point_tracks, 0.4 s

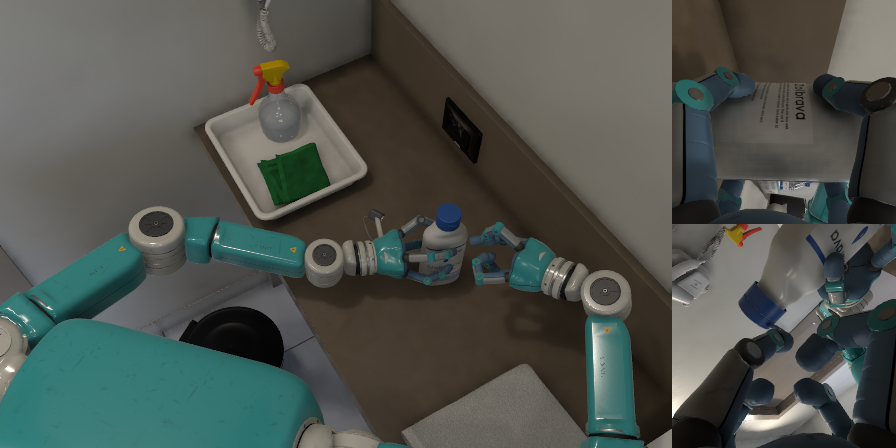R 225 30 1117, -78 -36 51, -60 67 -44, 6, tips 0 0 123, 20 0 91, 0 19 91, -19 0 91. L 191 42 1223, 99 -12 9, -11 -98 -19, 57, tips 0 36 122, 36 0 123, 0 -35 123, -34 0 123. Camera 1140, -3 -56 -83
0: (545.1, 271.7, 1.056)
1: (479.4, 236.4, 1.122)
2: (471.1, 247.5, 1.111)
3: (0.000, 0.000, 0.123)
4: (0.020, 0.000, 0.091)
5: (0.000, 0.019, 0.091)
6: (-0.019, 0.000, 0.091)
10: (376.3, 255.6, 1.213)
11: (441.8, 225.4, 1.216)
12: (445.2, 268.0, 1.230)
13: (0.000, 0.036, 0.122)
14: (0.036, 0.000, 0.123)
15: (0.000, -0.035, 0.123)
16: (-0.034, 0.000, 0.123)

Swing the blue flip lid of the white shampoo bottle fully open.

0: (526.3, 259.0, 1.073)
1: (462.9, 224.8, 1.140)
2: (454.4, 235.8, 1.129)
5: (0.000, 0.020, 0.091)
10: (376.2, 255.6, 1.213)
11: (442.0, 229.6, 1.218)
12: (444.7, 264.1, 1.229)
13: (0.000, 0.012, 0.113)
14: (-0.002, -0.004, 0.105)
15: (-0.001, 0.003, 0.104)
16: (0.004, -0.004, 0.104)
